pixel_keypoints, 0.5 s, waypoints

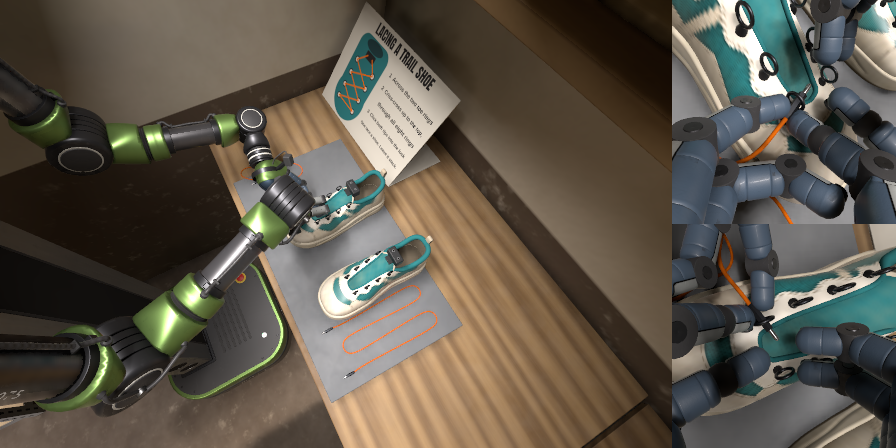R -57 -29 781, 39 -7 92, 85 -35 -39, 15, tips 0 -17 130, 12 15 130, -12 15 131. L -82 -50 809, 68 63 36, -33 71 -62, 0, tips 0 10 145, 12 -5 145, -12 21 97. Base. Camera 800, 0 -41 -91

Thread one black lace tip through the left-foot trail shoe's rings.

R448487511471485507481478504t500500500i500499500m500500500 L433422500t500493498i500505497m500500500 B500500500
